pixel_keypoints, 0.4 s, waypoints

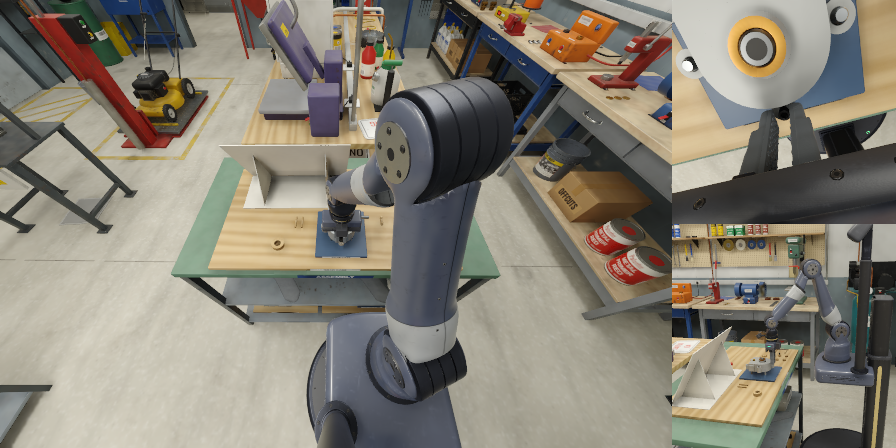R 16 47 725, 0 59 81, 100 0 0, 13. Base. Head 0 54. Camera 714, 0 -58 -81

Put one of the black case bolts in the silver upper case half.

R506492490502525491508525491
